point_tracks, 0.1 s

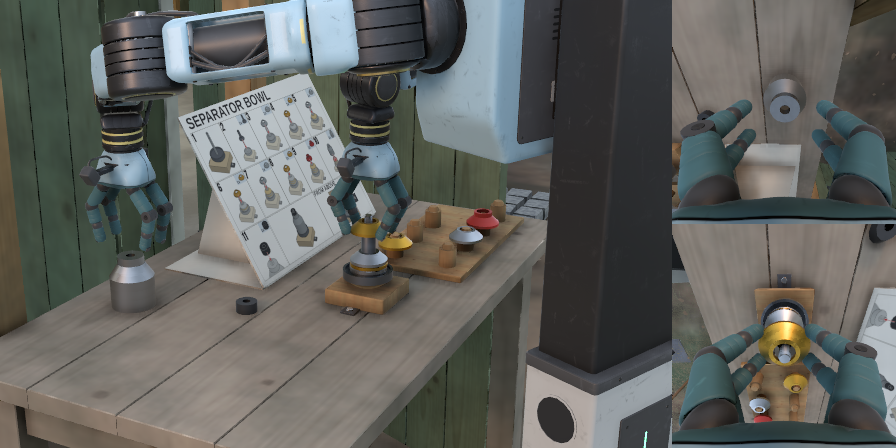R 51 2 1593, 0 94 33, -89 -15 43, 41, tips 19 -28 131, 19 29 131, -19 29 131, -19 -29 131. L -310 15 1572, 1 94 33, -89 -15 44, 66, tips 19 41 131, 19 -41 131, -19 -41 131, -19 41 131. Base. Camera 640, 0 -94 -33
0: (368.7, 148.4, 1.553)
1: (386.3, 227.4, 1.580)
2: (350.2, 221.5, 1.606)
3: (0.019, -0.028, 0.131)
4: (0.019, 0.029, 0.131)
5: (-0.019, 0.029, 0.131)
6: (-0.019, -0.029, 0.131)
10: (123.2, 156.0, 1.532)
11: (106.5, 228.6, 1.591)
12: (152.4, 237.3, 1.553)
13: (0.019, 0.041, 0.131)
14: (0.019, -0.041, 0.131)
15: (-0.019, -0.041, 0.131)
16: (-0.019, 0.041, 0.131)
base: (0.000, 0.000, 0.000)

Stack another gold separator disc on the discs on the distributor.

0: (368.4, 151.0, 1.554)
1: (381.4, 229.2, 1.584)
2: (354.4, 224.7, 1.604)
3: (0.019, -0.022, 0.129)
4: (0.019, 0.019, 0.129)
5: (-0.019, 0.019, 0.129)
6: (-0.019, -0.019, 0.129)
10: (123.3, 155.9, 1.532)
11: (106.4, 228.5, 1.591)
12: (152.7, 237.2, 1.553)
13: (0.019, 0.042, 0.131)
